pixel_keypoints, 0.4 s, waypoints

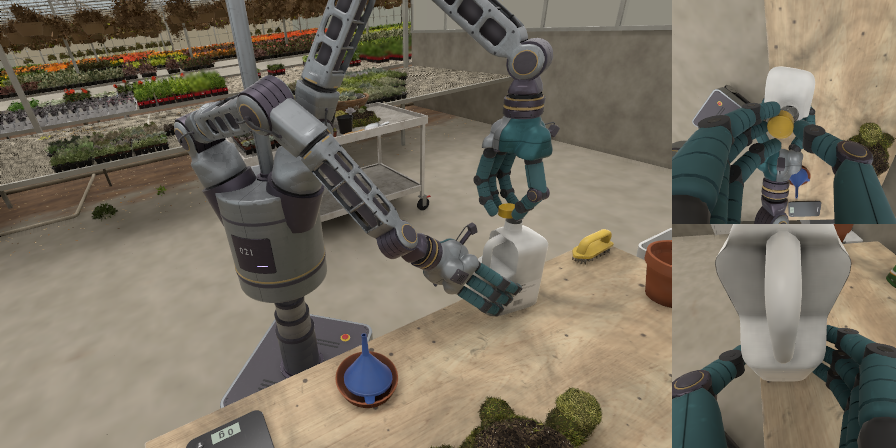R 431 165 1064, 81 37 45, 28 44 -86, 109, tips 0 -70 232, 37 68 235, 0 67 235, -37 64 235. L 445 -46 969, 10 87 48, 40 41 -82, 41, tips 0 30 231, 37 -18 231, 0 -39 235, -37 -17 232. Camera 784, -10 -87 -49

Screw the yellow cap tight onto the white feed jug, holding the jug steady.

R621565502638568496663603508t500517498i500489499m500487499r500488499 L682411495683482500669472489t500487496i500503499m500521494r500500500
